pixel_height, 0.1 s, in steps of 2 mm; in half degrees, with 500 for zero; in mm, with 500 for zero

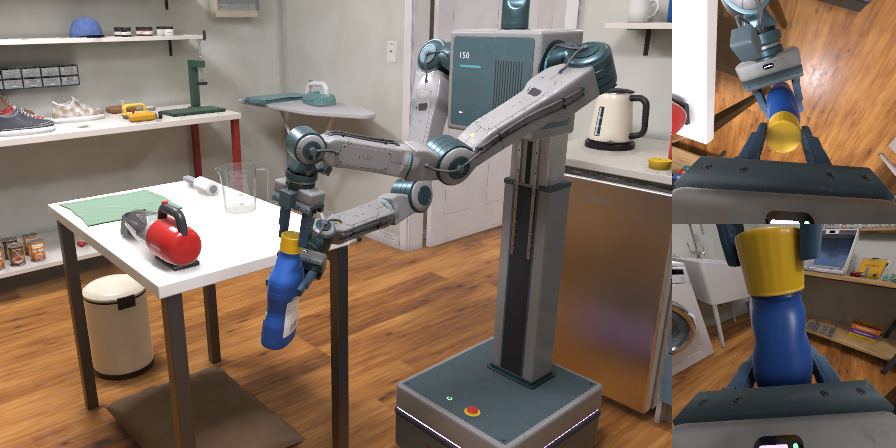R -121 575 1323, -36 25 -90, -93 -17 32, 66. L -100 457 1320, -16 99 5, 75 16 -64, 48. Camera 1389, 0 31 95, 100 1 0

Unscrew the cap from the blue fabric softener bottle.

R285283408498500502490 L292235466512425497490
